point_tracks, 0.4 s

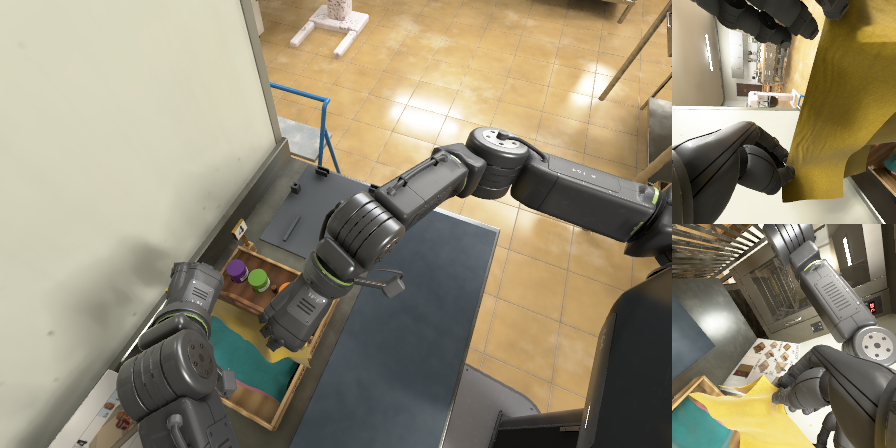R -71 155 488, -39 44 81, -48 66 -58, 0, tips 13 36 105, 17 46 107, 4 44 107, -11 38 103, -23 40 92. L -219 102 531, -57 15 81, -37 83 -41, 0, tips 14 -37 102, 17 -48 105, 4 -48 105, -10 -43 102, -24 -45 92. Base. Camera 857, -3 -52 -85
0: (313.6, 314.5, 0.390)
1: (288.4, 327.6, 0.493)
2: (280.4, 339.6, 0.482)
3: (0.013, 0.036, 0.105)
4: (0.017, 0.046, 0.107)
5: (0.004, 0.044, 0.107)
6: (-0.011, 0.038, 0.103)
7: (-0.023, 0.040, 0.092)
10: (214.6, 290.2, 0.434)
11: (188.5, 295.8, 0.526)
12: (195.6, 283.9, 0.535)
13: (0.014, -0.037, 0.102)
14: (0.017, -0.048, 0.105)
15: (0.004, -0.048, 0.105)
16: (-0.010, -0.043, 0.102)
17: (-0.024, -0.045, 0.092)
base: (0.000, 0.000, 0.000)

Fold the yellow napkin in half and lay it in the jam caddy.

0: (265.5, 325.4, 0.379)
1: (248.4, 340.5, 0.480)
2: (239.0, 352.8, 0.467)
3: (0.015, 0.057, 0.096)
4: (0.016, 0.031, 0.100)
5: (0.004, 0.034, 0.103)
10: (166.6, 301.6, 0.419)
11: (148.2, 305.6, 0.512)
12: (156.2, 293.2, 0.521)
13: (0.015, -0.048, 0.097)
14: (0.017, -0.038, 0.101)
15: (0.003, -0.046, 0.103)
16: (-0.010, -0.044, 0.102)
